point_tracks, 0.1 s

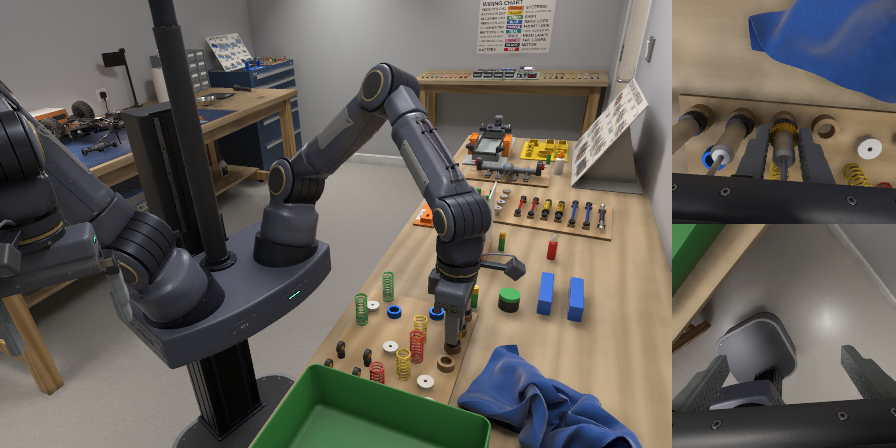R -321 125 542, 8 89 46, -91 25 -32, 110. L 208 188 786, 7 89 45, -45 43 -78, 28. Base. Camera 589, -7 -89 -45
0: (33.4, 240.0, 0.487)
1: (128.2, 309.2, 0.563)
2: (10.0, 343.5, 0.521)
10: (456.7, 272.4, 0.732)
11: (449.7, 338.0, 0.767)
12: (456.2, 321.3, 0.805)
base: (0.000, 0.000, 0.000)

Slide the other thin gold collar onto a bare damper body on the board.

0: (33.3, 239.9, 0.487)
1: (128.1, 309.1, 0.563)
2: (9.9, 343.3, 0.521)
10: (455.9, 273.3, 0.733)
11: (449.4, 337.8, 0.770)
12: (455.2, 323.1, 0.803)
